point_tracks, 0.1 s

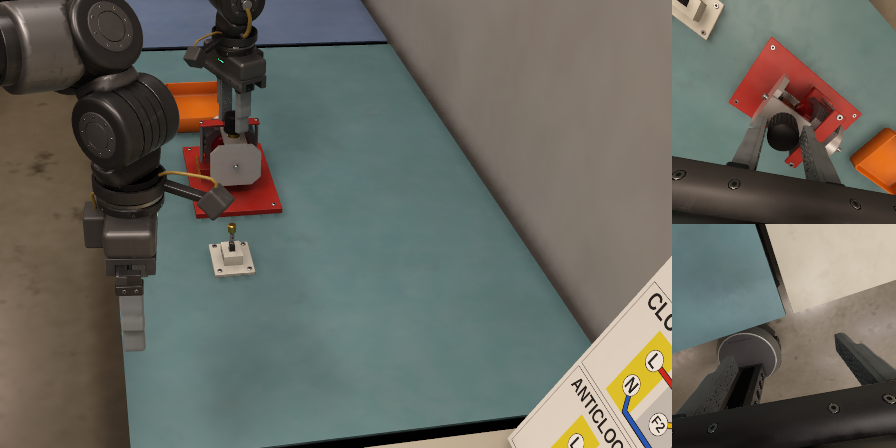R -205 79 1001, -7 83 55, 13 56 -82, 110. L -164 -169 1562, -7 83 55, -61 -47 63, 38. Camera 868, 7 -83 -55
0: (129.9, 201.4, 0.935)
1: (137.7, 262.7, 1.054)
2: (133.1, 341.4, 0.948)
10: (233.5, 48.3, 1.496)
11: (222.8, 110.6, 1.581)
12: (242.5, 125.3, 1.544)

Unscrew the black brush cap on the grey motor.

0: (130.0, 201.5, 0.935)
1: (137.9, 262.7, 1.055)
2: (132.9, 341.4, 0.948)
10: (233.4, 48.4, 1.496)
11: (231.8, 109.5, 1.586)
12: (233.3, 126.5, 1.538)
